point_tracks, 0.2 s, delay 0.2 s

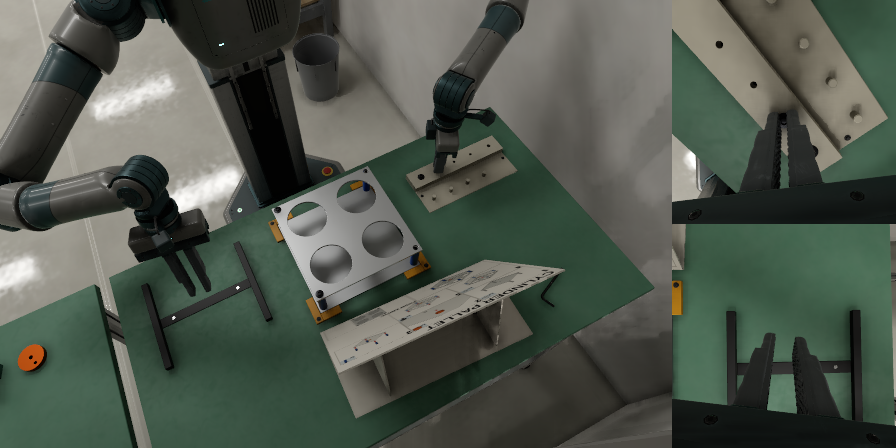R -272 123 910, 17 74 66, -95 29 -8, 20. L 264 -149 1181, 7 48 87, -7 88 -48, 8. Base. Camera 1013, -7 -48 -87
0: (173.6, 242.4, 0.831)
1: (207.6, 282.2, 0.912)
2: (188.0, 288.3, 0.909)
10: (443.9, 134.6, 1.076)
11: (437.8, 169.4, 1.174)
12: (437.4, 160.6, 1.188)
base: (0.000, 0.000, 0.000)

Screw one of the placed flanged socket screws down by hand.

0: (186.4, 244.2, 0.831)
1: (217.8, 278.9, 0.922)
2: (201.1, 291.1, 0.906)
10: (445.8, 120.8, 1.034)
11: (439.3, 156.8, 1.134)
12: (438.9, 150.3, 1.143)
